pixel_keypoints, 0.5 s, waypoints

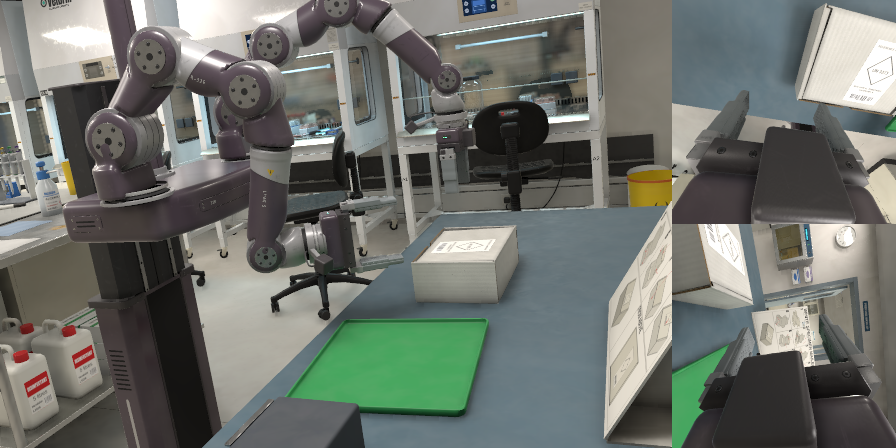R 99 11 1166, 99 -15 7, -14 -96 -23, 94. L 266 -91 1458, 14 96 23, -39 27 -88, 94. Base. Camera 461, -14 -96 -23

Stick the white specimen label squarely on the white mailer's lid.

done
